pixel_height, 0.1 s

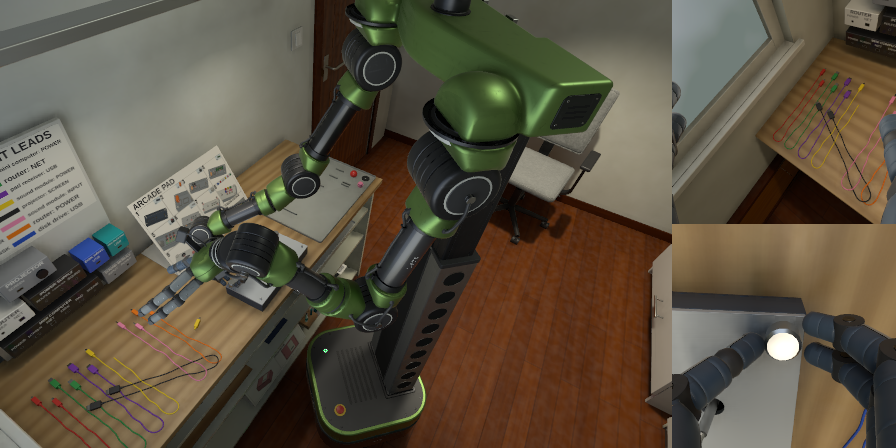R -282 1122 791, -2 100 -1, -95 -1 32, 25, tips 0 -22 144, 12 21 146, -12 21 146. L -293 662 443, -81 53 -25, -7 34 94, 126, tips 0 75 145, 12 -75 147, -12 -74 146. Base. Camera 1184, 5 72 70, 100 -7 0

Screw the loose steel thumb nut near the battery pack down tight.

R230281063502420498499t500500500i500500500m500500500 L162288522t500499500i500500500m500500500 B500500500
